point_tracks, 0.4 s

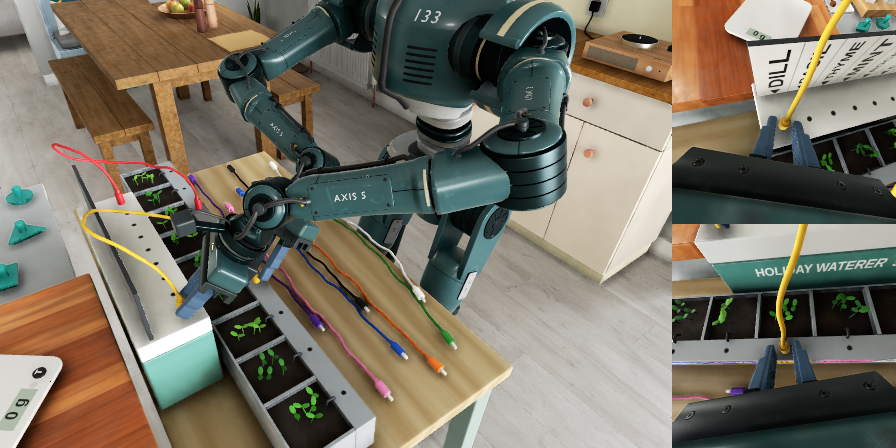R -136 80 846, -51 85 12, -69 -49 53, 22. L -214 112 682, -65 67 37, -16 -60 79, 22. Base. Camera 673, 0 -79 -61
0: (292.2, 210.3, 0.831)
1: (266.3, 274.4, 0.834)
2: (251.8, 261.6, 0.857)
10: (233.2, 246.8, 0.638)
11: (187.3, 290.6, 0.699)
12: (184.8, 311.8, 0.665)
base: (0.000, 0.000, 0.000)

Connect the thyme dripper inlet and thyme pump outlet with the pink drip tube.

0: (313.4, 195.3, 0.846)
1: (288.7, 258.6, 0.851)
2: (273.5, 246.5, 0.873)
10: (242.4, 213.5, 0.607)
11: (194.8, 263.1, 0.669)
12: (192.3, 283.6, 0.636)
